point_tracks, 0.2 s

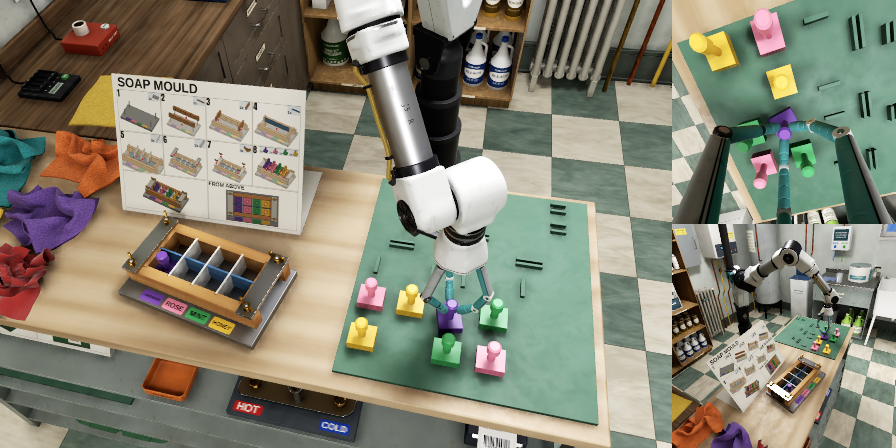R 202 142 972, 6 64 76, 87 -41 27, 16, tips 0 -13 199, 13 7 199, -14 8 199. Base. Camera 914, -6 -64 -76
0: (457.0, 263.5, 0.880)
1: (441.5, 308.4, 0.967)
2: (458.2, 299.1, 0.977)
3: (0.000, -0.013, 0.199)
4: (0.013, 0.007, 0.199)
5: (-0.014, 0.008, 0.199)
base: (0.000, 0.000, 0.000)

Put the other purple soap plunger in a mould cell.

0: (457.0, 263.5, 0.880)
1: (444.9, 306.5, 0.969)
2: (454.9, 301.0, 0.975)
3: (0.000, 0.001, 0.193)
4: (-0.007, -0.004, 0.190)
5: (0.004, -0.003, 0.192)
